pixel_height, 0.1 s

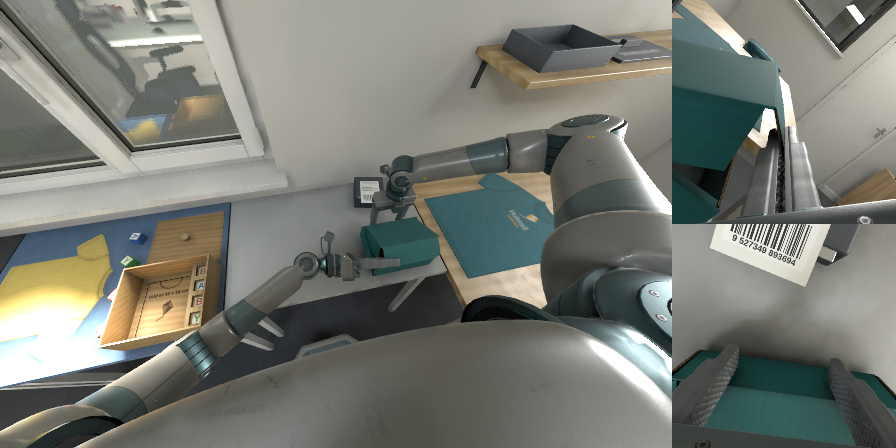R 184 694 471, -1 100 3, 98 0 21, 90. L 174 614 275, 99 8 9, 11 -81 -57, 3. Base. Head -15 56. Camera 747, 0 83 56, 100 0 0

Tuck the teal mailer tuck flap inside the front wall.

R384221053500500500500 L392260122528500506505 B500500500
